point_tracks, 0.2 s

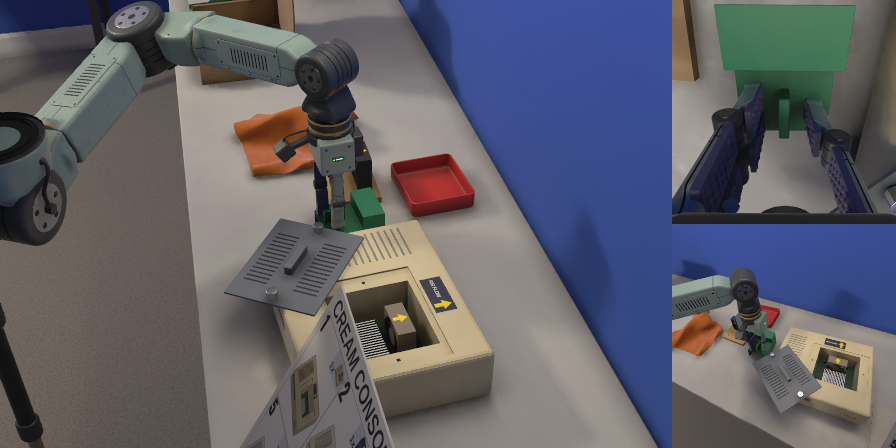R -3 -22 1477, 4 80 60, 27 57 -78, 31. Camera 1706, -4 -80 -60
0: (329.7, 143.7, 1.405)
1: (328.8, 199.9, 1.497)
2: (337.4, 218.2, 1.457)

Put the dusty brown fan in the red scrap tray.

0: (328.8, 124.2, 1.385)
1: (327.9, 182.4, 1.477)
2: (336.7, 200.5, 1.437)
